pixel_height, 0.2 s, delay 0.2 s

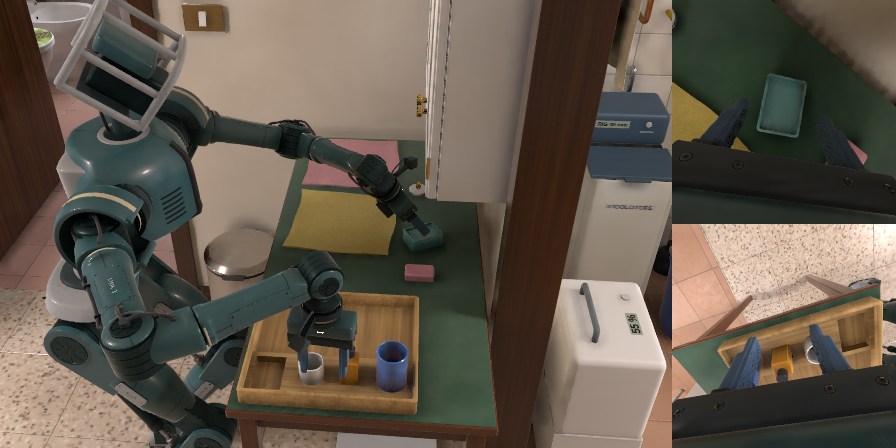R -39 953 890, 0 100 0, -98 0 19, 58. L 175 1042 1445, 54 82 21, 37 -1 -93, 80. Base. Camera 1116, -1 59 81, 100 2 0

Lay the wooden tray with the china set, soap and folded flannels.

R323366162500500500500 L417224059500500500500 B500500500
